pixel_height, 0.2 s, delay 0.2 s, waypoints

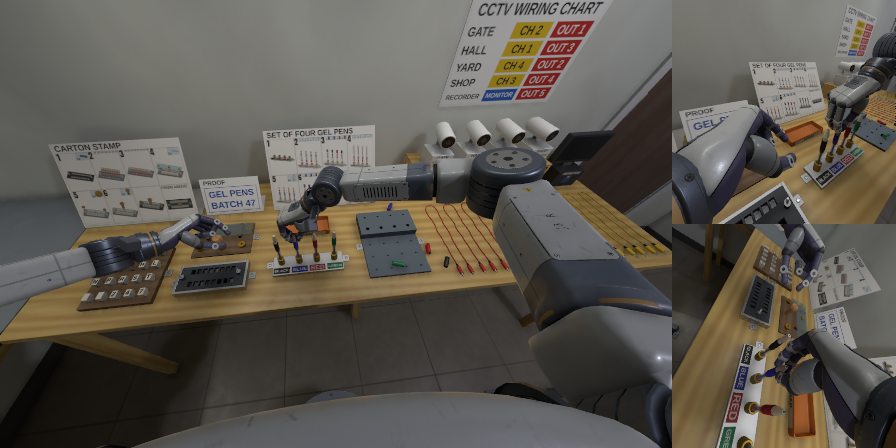R -119 519 403, 0 100 0, -98 0 19, 0, tips 14 40 124, 24 57 125, 6 52 124, -10 42 57, -22 41 51. L -305 481 372, 72 68 12, -13 30 -94, 10, tips 15 -29 124, 15 -64 125, 7 -44 74, -10 -40 66, -21 -39 60. Base. Head -7 49. Camera 656, 0 75 66, 100 0 0

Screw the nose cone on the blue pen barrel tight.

R294237137500570500499t503515494i498489496m500497499r499501499l500501499 L223237175500500500501t500500500i500500500m500500499l500500500 B500500499
